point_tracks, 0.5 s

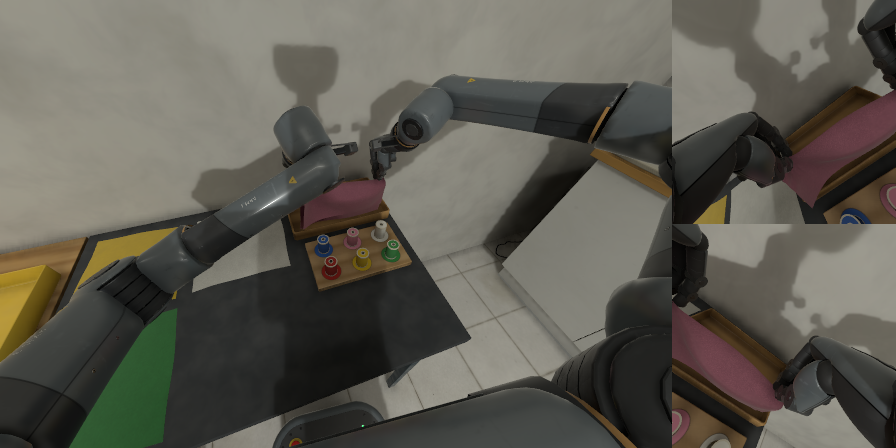R 112 -133 650, 1 67 74, -31 -70 64, 0, tips 16 40 122, 24 47 124, 6 47 123, -14 43 56. L -72 -90 607, 0 67 74, 30 71 -64, 0, tips 19 -46 121, 25 -62 124, 6 -48 123, -14 -43 56. Base. Head -12 48. Camera 554, 0 -67 -74
0: (383.6, 130.1, 0.561)
1: (378.8, 175.2, 0.644)
2: (375.7, 170.9, 0.657)
3: (0.016, 0.040, 0.122)
4: (0.024, 0.047, 0.124)
5: (0.006, 0.047, 0.123)
6: (-0.014, 0.043, 0.056)
10: (301.4, 142.4, 0.517)
11: (307.0, 189.1, 0.600)
12: (305.2, 184.2, 0.613)
13: (0.019, -0.046, 0.121)
14: (0.025, -0.062, 0.124)
15: (0.006, -0.048, 0.123)
16: (-0.014, -0.043, 0.056)
base: (0.000, 0.000, 0.000)
head: (-0.208, 0.839)

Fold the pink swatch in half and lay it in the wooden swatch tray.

0: (384.0, 137.9, 0.567)
1: (379.2, 181.7, 0.649)
2: (376.1, 177.2, 0.662)
3: (0.021, 0.067, 0.109)
4: (0.023, 0.031, 0.116)
5: (0.006, 0.035, 0.116)
6: (-0.013, 0.043, 0.056)
10: (302.9, 150.7, 0.523)
11: (308.3, 195.9, 0.606)
12: (306.4, 190.8, 0.618)
13: (0.021, -0.068, 0.109)
14: (0.024, -0.048, 0.119)
15: (0.006, -0.038, 0.116)
16: (-0.013, -0.042, 0.057)
head: (-0.207, 0.839)
